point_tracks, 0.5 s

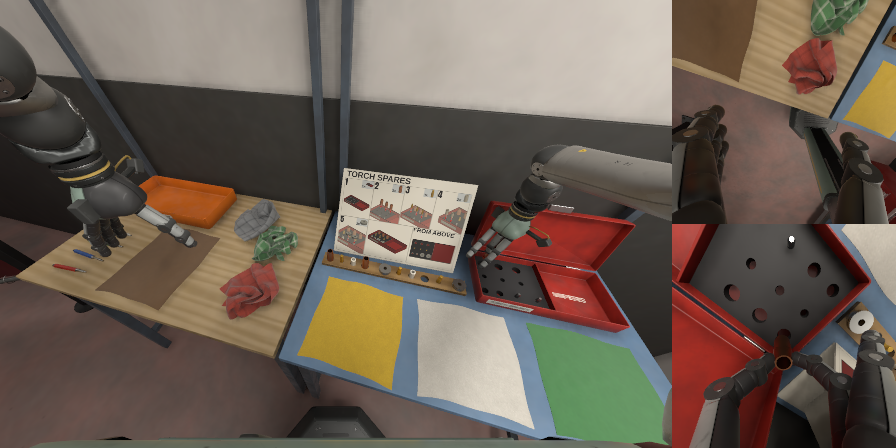R 502 77 715, 0 71 71, -86 36 -36, 14, tips 0 -17 144, 23 89 140, 0 14 146, -23 89 140. L -364 33 437, -1 70 71, 100 0 1, 126, tips 0 76 145, 23 -74 147, 0 -74 147, -23 -74 147. Base. Head 0 45. Camera 668, 0 -70 -71
0: (513.6, 220.4, 0.630)
1: (495.7, 245.1, 0.721)
2: (489.2, 249.5, 0.708)
3: (0.000, -0.017, 0.144)
4: (0.023, 0.089, 0.140)
5: (0.000, 0.014, 0.146)
6: (-0.023, 0.089, 0.140)
10: (104.0, 190.2, 0.352)
11: (186.3, 239.8, 0.438)
12: (110.8, 239.9, 0.436)
13: (0.000, 0.076, 0.145)
14: (0.023, -0.074, 0.147)
15: (0.000, -0.074, 0.147)
16: (-0.023, -0.074, 0.147)
base: (0.000, 0.000, 0.000)
head: (0.000, 0.785)

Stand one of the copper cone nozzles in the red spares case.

0: (510.9, 225.2, 0.648)
1: (490.7, 250.4, 0.735)
2: (487.1, 252.6, 0.727)
3: (0.000, -0.009, 0.141)
5: (0.000, 0.001, 0.140)
10: (104.1, 190.2, 0.352)
11: (186.4, 239.8, 0.438)
12: (110.9, 239.9, 0.436)
